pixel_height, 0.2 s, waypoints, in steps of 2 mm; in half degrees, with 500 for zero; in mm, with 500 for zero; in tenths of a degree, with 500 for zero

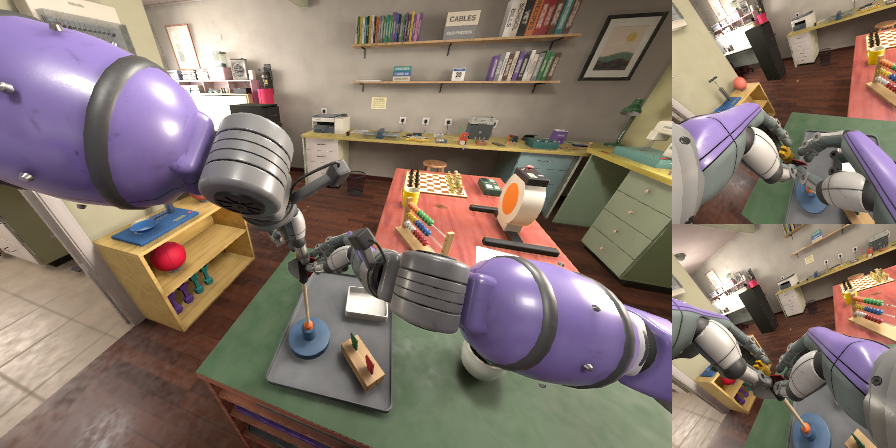R -38 276 313, -80 55 23, 28 0 96, 12, tips 15 34 124, 24 62 125, 6 60 125, -10 40 66. L -64 249 316, 21 97 9, 40 0 -91, 27, tips 15 -24 124, 24 -66 126, 6 -67 125, -10 -40 66. Base. Camera 1311, 0 53 85, 100 0 0

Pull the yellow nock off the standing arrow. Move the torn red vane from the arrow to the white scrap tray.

R314261517500500500493t500504500i500496500m500496500r500500500 L299248531500500500492t500495500i500506500m500505500r500501500 B500500500
